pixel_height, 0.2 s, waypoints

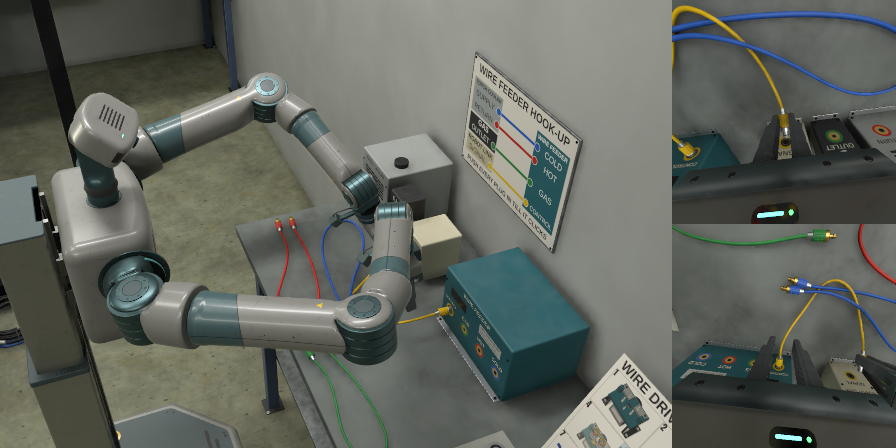R 170 1226 1222, 17 98 7, -37 0 93, 32. L 139 1293 1445, 30 95 12, -38 0 93, 17. Base. Camera 1364, 0 63 77, 100 0 0

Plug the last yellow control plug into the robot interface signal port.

R406299138 L389258066500501500483 B500500500
